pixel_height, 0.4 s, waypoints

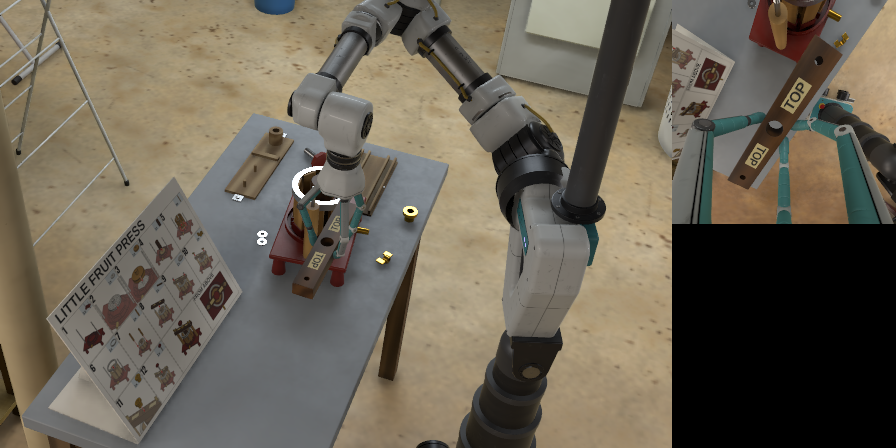R 77 1142 1238, -1 100 -1, 95 1 -31, 34, tips 0 -38 199, 11 10 198, -15 9 198. Base. Camera 1378, 5 66 75, 100 -7 0

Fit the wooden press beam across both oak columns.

R332171297501491500485t500519497i499485497m499489499 B500500500
